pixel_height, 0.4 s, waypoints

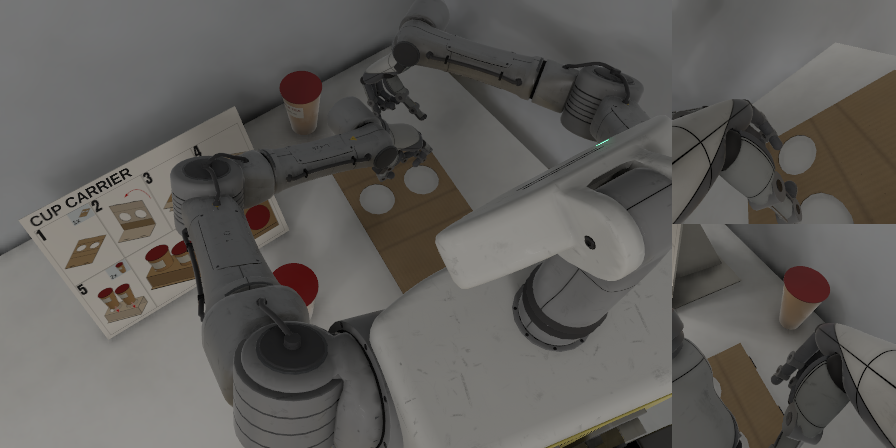R 96 1033 824, 18 91 -37, -80 35 48, 67, tips 6 -31 123, 25 64 138, 5 39 111, -11 37 107. L 133 1090 718, 4 100 -6, -87 1 -50, 28, tips 15 -20 122, 16 -81 123, 6 -47 80, -11 -43 71. Base. Camera 1162, -1 88 48, 100 1 0

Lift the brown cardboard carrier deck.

R385114129500500500499t500499499i500503500m500501500r500500501 L399181027506507505501t500500500i500500500m500500500r500500499 B500500500
